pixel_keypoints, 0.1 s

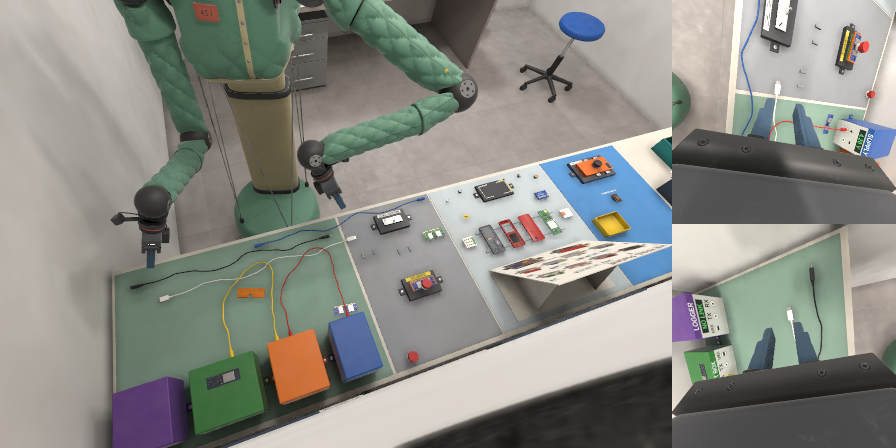R -553 108 998, -31 80 51, -37 -59 71, 27. L 16 -73 1125, 42 63 66, 26 61 -75, 27. Base. Camera 1949, 5 -49 -87

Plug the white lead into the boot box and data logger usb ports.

R318504499316560499316545499 L489428501507472501503460501 B500499500
